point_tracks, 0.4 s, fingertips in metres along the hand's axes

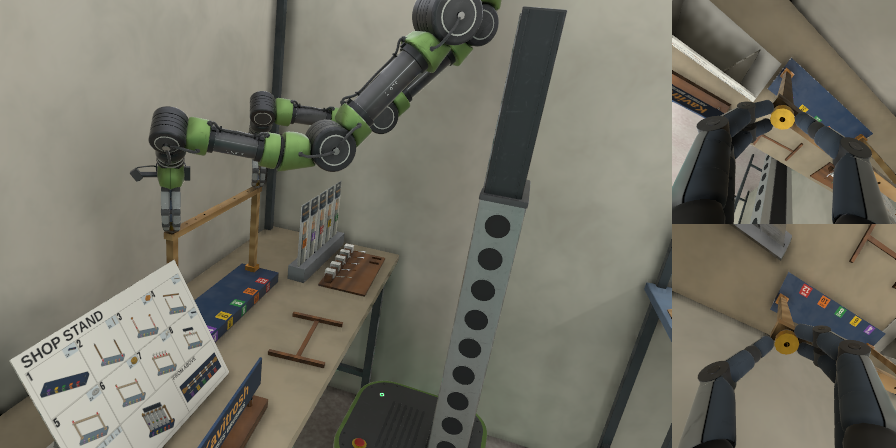R -243 -136 1566, -8 94 32, 26 33 -91, 24, tips 0 -20 145, 12 20 147, -12 22 146. L -381 -4 1182, -9 94 32, -26 -33 91, 24, tips 0 21 145, 12 -20 146, -12 -19 146. Base. Camera 794, 10 -93 -36
0: (257.2, 139.9, 1.527)
1: (255.0, 177.0, 1.586)
2: (256.7, 180.6, 1.546)
3 thumb: (0.000, -0.020, 0.145)
4 index: (0.012, 0.020, 0.147)
5 middle: (-0.012, 0.022, 0.146)
10: (170.0, 170.6, 1.144)
11: (171.1, 218.0, 1.202)
12: (170.5, 224.2, 1.162)
13 thumb: (0.000, 0.021, 0.145)
14 index: (0.012, -0.020, 0.146)
15 middle: (-0.012, -0.019, 0.146)
base: (0.000, 0.000, 0.000)

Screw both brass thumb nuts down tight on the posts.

0: (255.3, 140.0, 1.524)
1: (247.4, 177.5, 1.574)
2: (262.4, 180.2, 1.556)
3 thumb: (0.000, -0.025, 0.145)
4 index: (0.012, 0.024, 0.147)
5 middle: (-0.012, 0.025, 0.146)
10: (167.2, 170.7, 1.141)
11: (160.4, 219.0, 1.190)
12: (178.8, 223.1, 1.173)
13 thumb: (0.000, 0.025, 0.145)
14 index: (0.012, -0.024, 0.146)
15 middle: (-0.012, -0.024, 0.146)
